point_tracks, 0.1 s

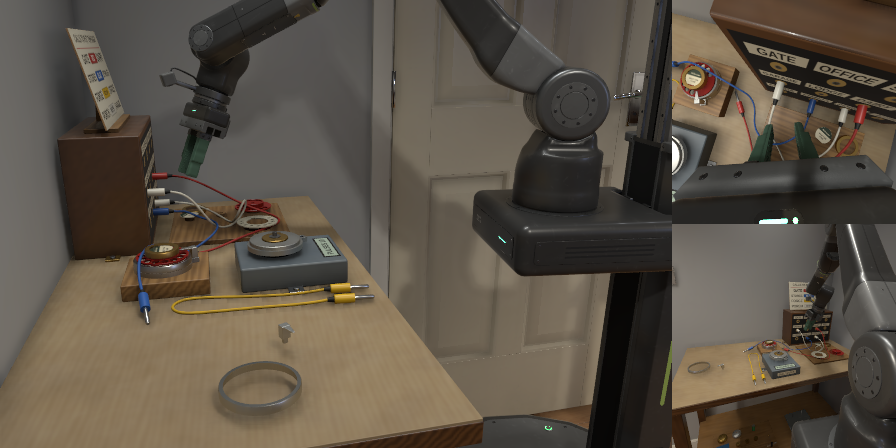R -278 -104 1100, -32 95 6, -57 -25 78, 30. Base. Camera 363, -1 -95 -30
0: (207.2, 107.0, 1.092)
1: (192.9, 170.2, 1.080)
2: (183.1, 165.7, 1.119)
base: (0.000, 0.000, 0.000)

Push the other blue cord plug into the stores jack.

0: (205.9, 104.6, 1.061)
1: (196.0, 170.1, 1.046)
2: (181.7, 166.2, 1.080)
